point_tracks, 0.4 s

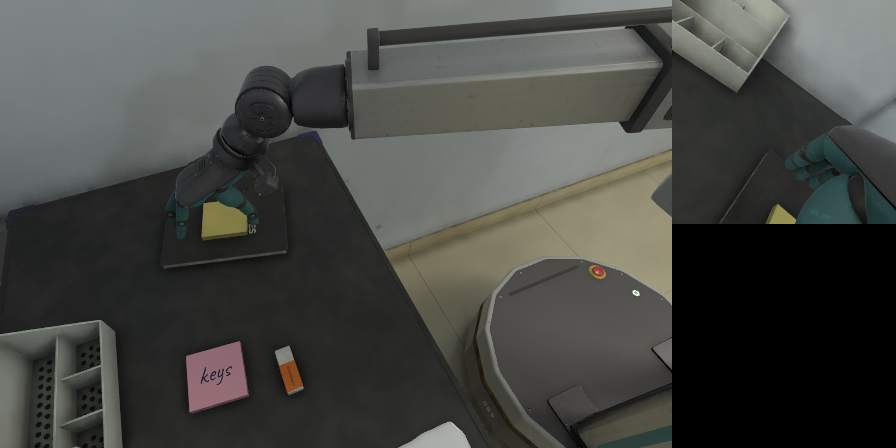R -189 1 615, 1 60 80, -98 16 -11, 93, tips 15 -10 122, 21 103 119, 4 104 123, -13 103 120, -29 101 99. Camera 1299, 0 -60 -80
0: (192.4, 169.6, 0.519)
1: (251.1, 217.9, 0.621)
2: (178.5, 229.3, 0.608)
3: (0.015, -0.010, 0.122)
4: (0.021, 0.103, 0.119)
5: (0.004, 0.104, 0.123)
6: (-0.013, 0.103, 0.120)
7: (-0.029, 0.101, 0.099)

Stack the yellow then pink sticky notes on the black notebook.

0: (184.5, 221.4, 0.462)
1: (250.4, 264.2, 0.566)
2: (170.2, 280.6, 0.550)
4: (0.021, 0.104, 0.120)
5: (0.004, 0.105, 0.123)
6: (-0.013, 0.105, 0.120)
7: (-0.029, 0.102, 0.098)
